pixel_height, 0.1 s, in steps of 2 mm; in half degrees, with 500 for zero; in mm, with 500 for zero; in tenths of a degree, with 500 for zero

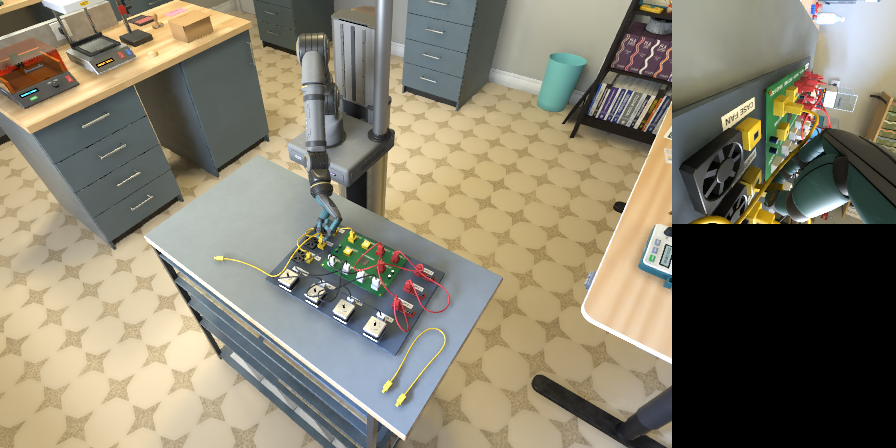R -81 855 748, -43 64 -64, 82 -3 -57, 1, tips 11 29 104, 14 48 106, 6 38 53. Base. Camera 1758, -4 73 68, 100 5 0

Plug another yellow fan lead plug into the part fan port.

R322235454500500500499t503509498i501491497m500500501
